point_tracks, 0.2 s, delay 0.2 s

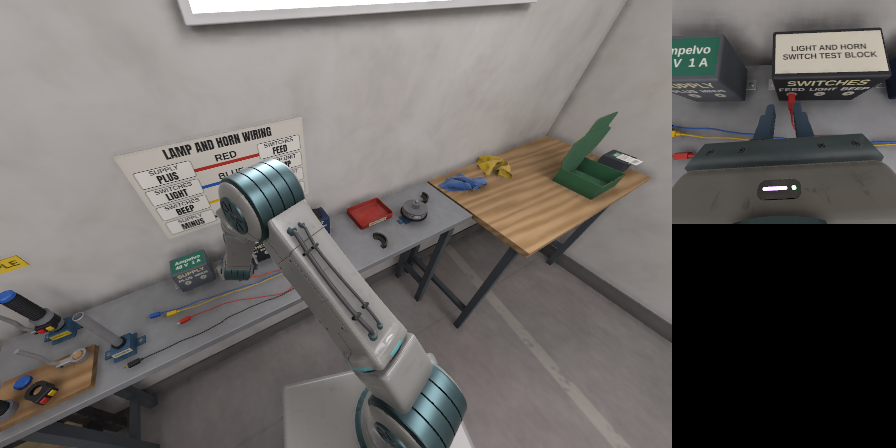R -330 140 860, -36 14 92, 84 -39 38, 25. Camera 779, 0 -71 -70
0: (237.1, 264.9, 0.749)
1: (230.4, 267.7, 0.852)
2: (243.5, 261.7, 0.869)

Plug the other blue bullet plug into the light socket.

0: (224.2, 267.5, 0.732)
1: (213.1, 274.9, 0.821)
2: (225.2, 265.9, 0.844)
